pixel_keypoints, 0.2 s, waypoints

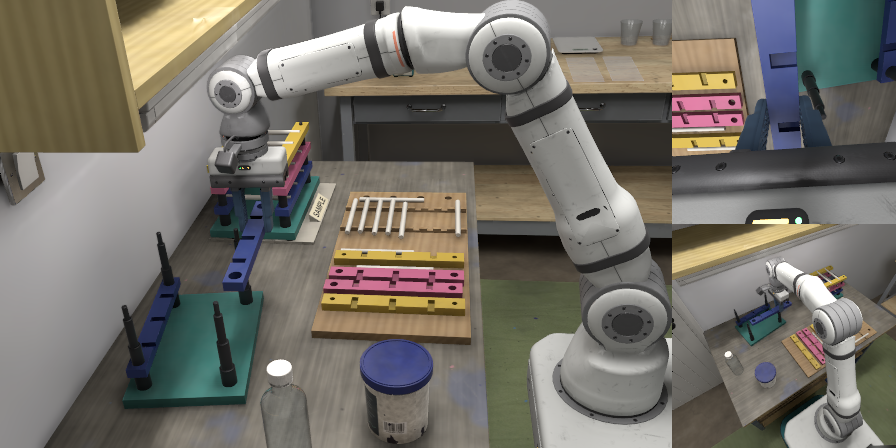R -125 -1 1085, 6 87 49, -99 0 11, 28. Base. Camera 706, -6 -87 -49

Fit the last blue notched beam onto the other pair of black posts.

R389402484406508487393508483 B500500500
